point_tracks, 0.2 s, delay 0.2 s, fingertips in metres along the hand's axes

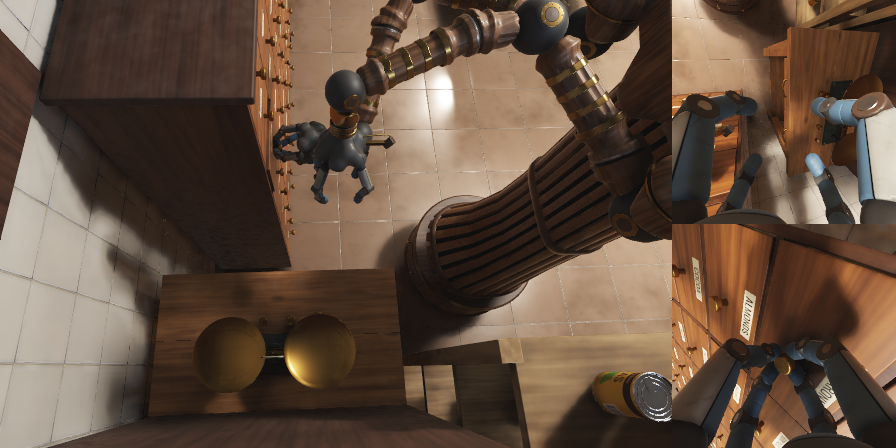R -176 -242 1277, -84 2 54, -40 -69 -61, 16, tips 0 -18 179, 18 -2 178, -1 18 178, -18 -2 178. L 11 -100 1041, -3 59 80, 74 55 -38, 99, tips 0 59 179, 59 0 179, 0 -59 179, -59 0 178. Camera 1313, 4 -34 -94
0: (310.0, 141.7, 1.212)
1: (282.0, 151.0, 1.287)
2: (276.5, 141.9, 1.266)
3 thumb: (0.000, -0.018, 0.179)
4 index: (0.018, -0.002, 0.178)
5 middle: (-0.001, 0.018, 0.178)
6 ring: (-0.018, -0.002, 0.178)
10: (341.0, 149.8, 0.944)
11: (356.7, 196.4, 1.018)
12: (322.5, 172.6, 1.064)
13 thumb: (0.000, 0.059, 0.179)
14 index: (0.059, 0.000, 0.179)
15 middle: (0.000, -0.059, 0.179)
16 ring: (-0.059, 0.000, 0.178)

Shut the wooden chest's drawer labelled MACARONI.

0: (307.0, 141.8, 1.212)
1: (278.0, 149.3, 1.283)
2: (274.7, 143.9, 1.270)
3 thumb: (0.001, 0.003, 0.166)
4 index: (-0.006, -0.003, 0.163)
5 middle: (-0.003, -0.004, 0.165)
6 ring: (0.010, -0.003, 0.159)
10: (340.6, 149.9, 0.945)
11: (356.4, 196.5, 1.018)
12: (322.3, 172.7, 1.064)
